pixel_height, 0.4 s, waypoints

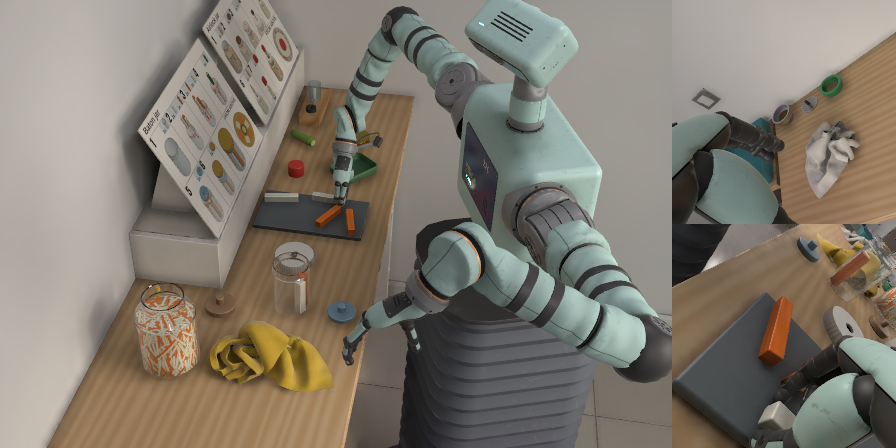R 40 1359 1849, 0 100 0, -25 0 -97, 14, tips 13 21 105, 13 57 106, 5 37 62. L 83 949 925, 0 100 0, 98 0 18, 81, tips 13 10 103, 18 -89 104, 3 -90 105. Base. Camera 1383, 1 61 79, 100 -2 0

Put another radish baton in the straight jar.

R342198024500500500489t500508500i500492500m500500499 L381349434500500500500 B500501500
